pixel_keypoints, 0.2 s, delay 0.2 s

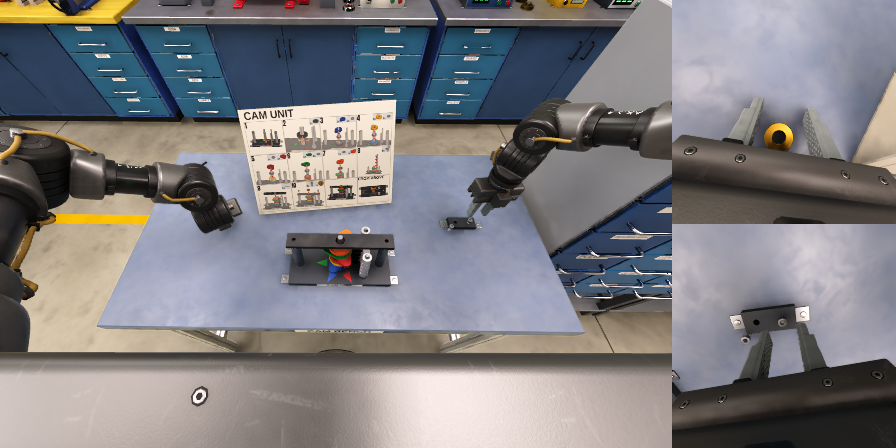R 404 -36 738, 0 54 84, 100 -7 4, 31. L -346 -32 796, -30 -5 95, 88 -41 26, 50. Base. Head 0 57. Camera 1522, 0 -54 -84

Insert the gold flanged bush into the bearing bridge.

R662438500 L377470487397475491375489490 B500500500
